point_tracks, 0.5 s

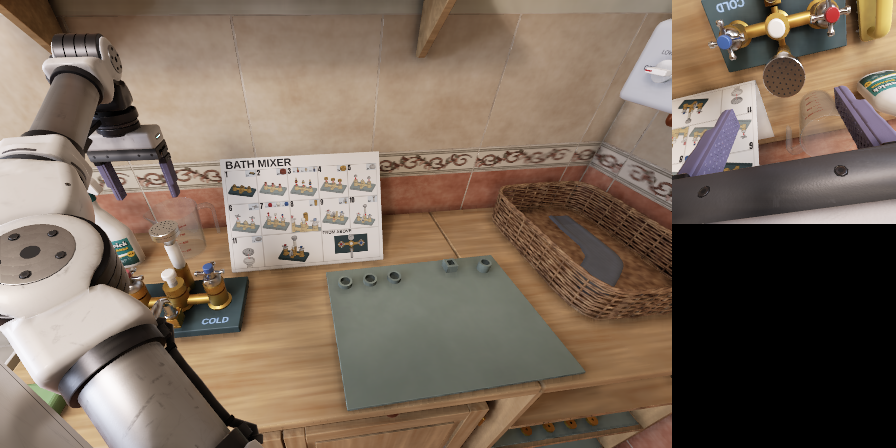R -364 -63 567, 0 80 61, -99 7 -9, 89. Base. Head 28 37. Camera 1473, 0 -80 -61
0: (118.9, 128.6, 0.495)
1: (176.0, 188.7, 0.573)
2: (116.2, 191.8, 0.562)
base: (0.000, 0.000, 0.000)
head: (0.487, 0.651)

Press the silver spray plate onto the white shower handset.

done
